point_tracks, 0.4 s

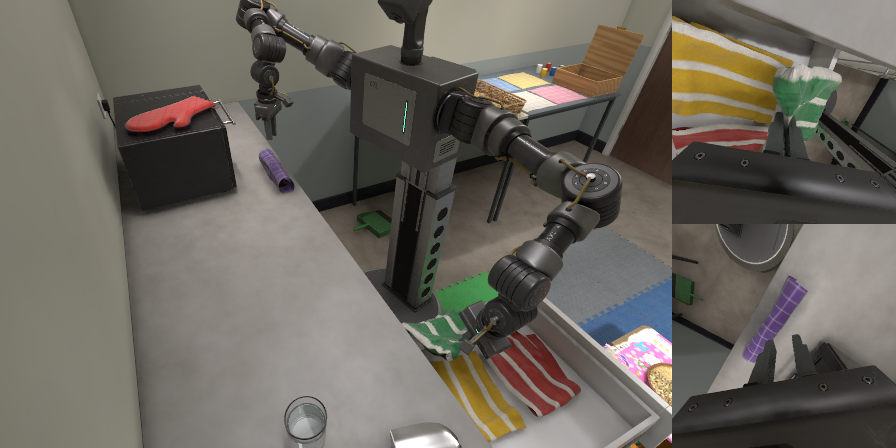R -226 -315 1393, 0 78 63, -29 60 -75, 24. L 311 283 950, -15 54 83, -40 -80 45, 4. Camera 1739, 0 -78 -63
0: (266.8, 100.0, 1.318)
1: (273.0, 130.6, 1.410)
2: (267.9, 136.0, 1.377)
10: (488.5, 324.8, 0.851)
11: (462.3, 336.4, 0.956)
12: (467.8, 345.8, 0.945)

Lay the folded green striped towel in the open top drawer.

10: (498.9, 345.9, 0.839)
11: (470.9, 354.8, 0.944)
12: (475.9, 363.5, 0.935)
